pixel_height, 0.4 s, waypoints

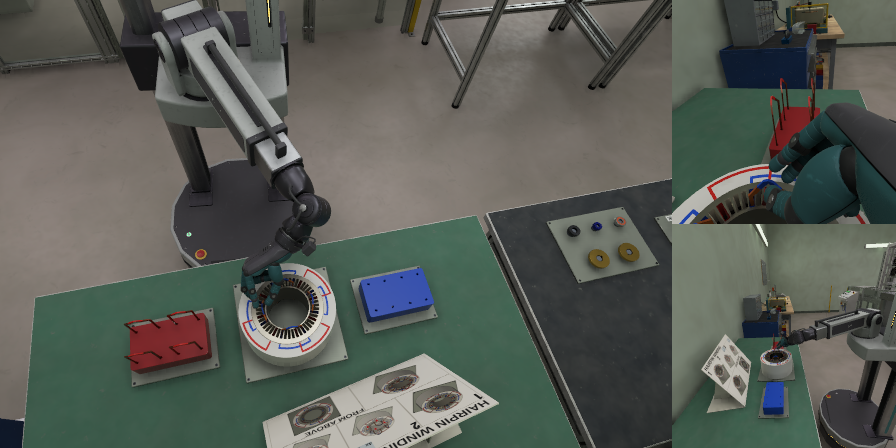R -96 918 298, 3 73 -68, -99 -6 -11, 11, tips 15 34 122, 23 61 123, 6 60 123, -8 29 73, -16 30 63. Base. Camera 1081, 6 88 47, 100 -7 0

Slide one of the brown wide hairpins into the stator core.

R259290225500500500534t500484500i500517500m501517499r499502505l498503507 B500500500
